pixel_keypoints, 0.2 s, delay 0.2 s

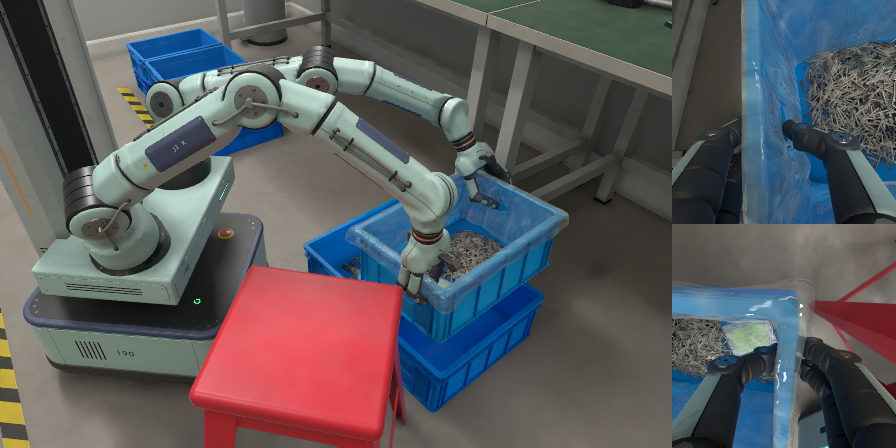R 196 143 1147, 9 69 72, -79 49 -38, 1, tips 0 -10 177, 15 13 179, -15 13 180. L 439 -64 1425, 52 81 28, -77 58 -27, 2, tips 0 8 176, 15 -21 178, -15 -12 178. Camera 1248, -1 -78 -63

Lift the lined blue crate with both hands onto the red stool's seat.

R580474449581531453576536455t500531481i500473487m500473486 L633353461651412463656408461t500471482i500523490m500522488
